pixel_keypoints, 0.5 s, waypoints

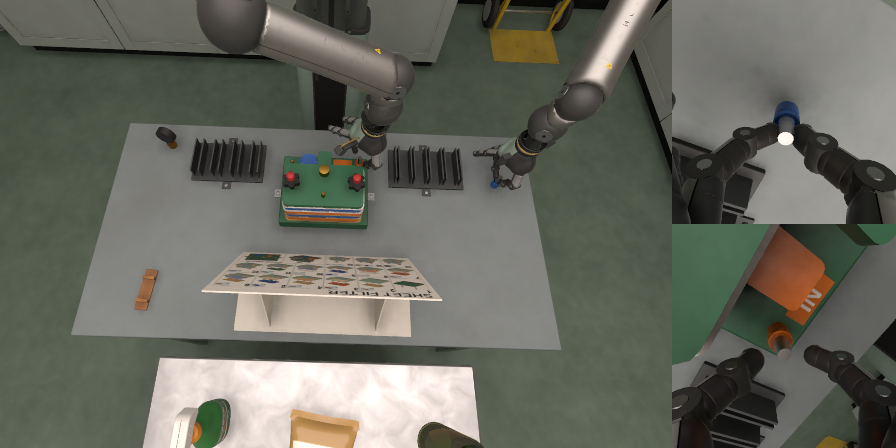R 65 -176 949, -12 25 96, -59 -80 13, 29, tips 0 -24 145, 23 102 129, 0 23 147, -23 102 129. L 435 -124 979, -2 37 93, 34 88 -34, 6, tips 0 14 144, 23 -83 143, 0 -9 146, -23 -88 141. Base. Camera 906, 3 -37 -93

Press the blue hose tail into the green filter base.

R508326420508383427497353433t500498500i500499500m500502500r500500500 L653358438633406446632397444t500484493i500505502m500524487r500501501 B500500500
